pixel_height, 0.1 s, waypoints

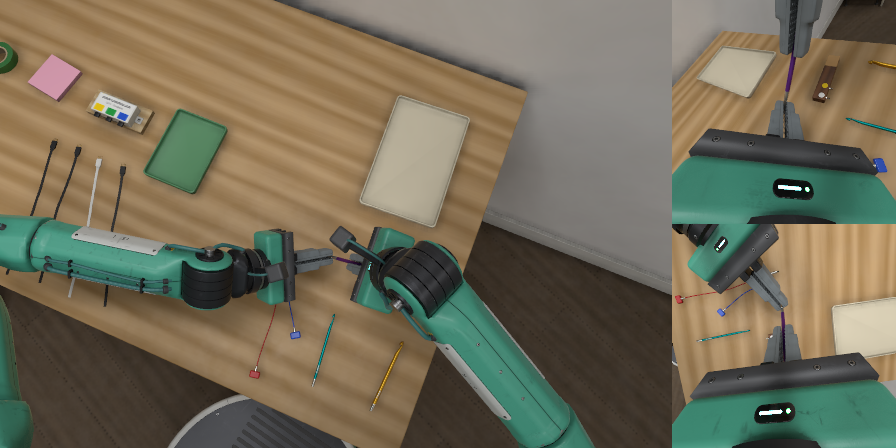R 29 795 154, -35 90 26, 33 -15 93, 5. L -24 855 177, 80 54 27, 2 42 -91, 4. Camera 927, 0 96 26, 100 0 0

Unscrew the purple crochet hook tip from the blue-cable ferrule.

R355264132533459483495 L324256072499499500496
